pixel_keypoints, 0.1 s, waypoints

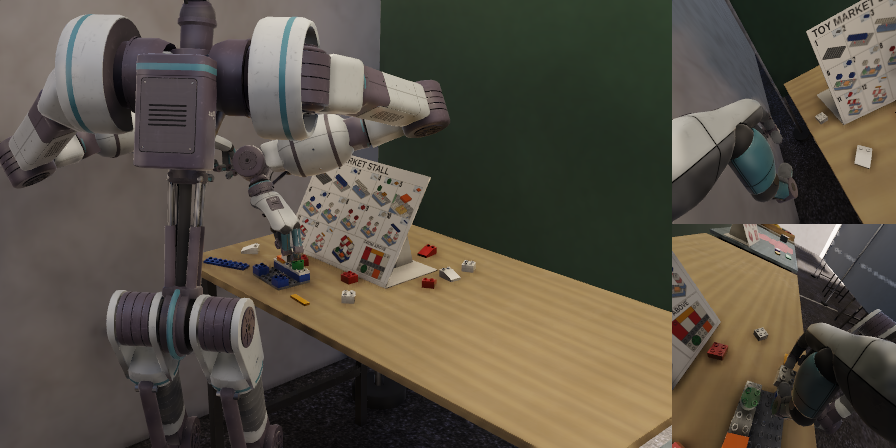R -117 83 2086, 11 91 39, 44 31 -84, 13, tips 25 35 133, 26 81 135, 9 56 78. L -337 -126 2424, 6 98 21, -75 18 -64, 24, tips 24 -27 133, 25 -89 135, 9 -55 92. Base. Camera 826, 0 -95 -32

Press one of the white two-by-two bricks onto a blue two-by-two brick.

R437494504441558501445562507t501511496i502488495m500500500 L380374500376437498391432501t500500500i500500500m500500500 B500500500
